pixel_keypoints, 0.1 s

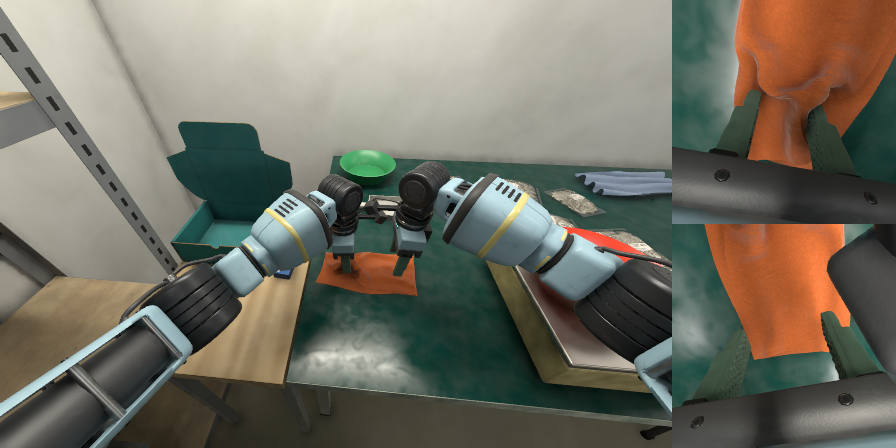R 144 83 578, -7 74 67, 8 -67 74, 62. L 29 96 630, 10 74 66, -8 67 -74, 40. Base. Head 5 42. Camera 517, 0 -74 -67

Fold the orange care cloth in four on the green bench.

R584494497570570501565533492 L508504502511569503512542503
